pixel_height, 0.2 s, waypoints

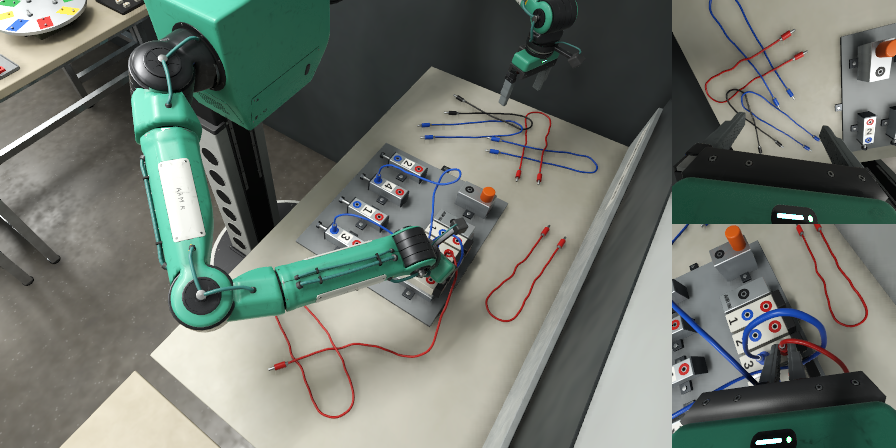R 228 863 495, 45 82 36, 62 0 -78, 11. L 473 746 929, -1 100 0, -86 -1 -51, 110. Base. Camera 956, 0 82 57, 100 1 0

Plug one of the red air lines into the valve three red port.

R439261091500500500489 L520091210500500500500 B500500500
